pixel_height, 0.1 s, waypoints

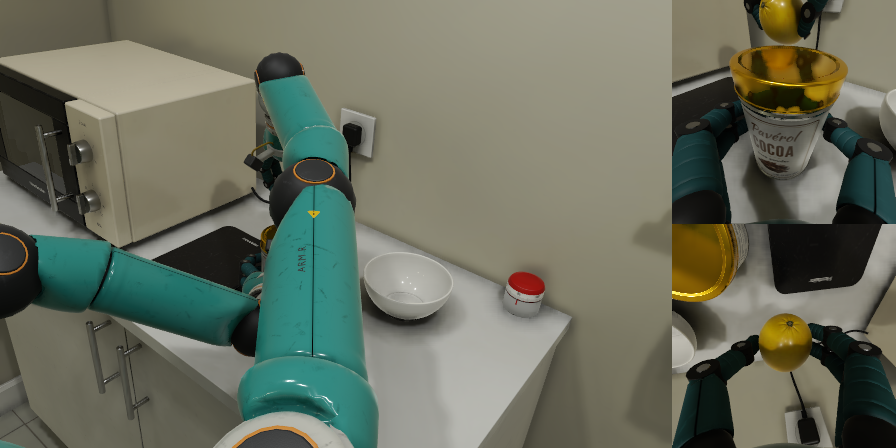R -48 452 896, 8 95 29, -76 -12 64, 47, tips 0 -32 145, 12 31 147, -12 32 146. L -52 532 783, 8 26 96, 100 0 -8, 70, tips 0 45 145, 12 -42 146, -12 -42 146. Camera 600, 3 49 87, 100 -6 0

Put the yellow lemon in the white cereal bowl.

R340200149497514501485t500515496i500488497m500488497 L283267067500500500485t500463490i500531493m500530494
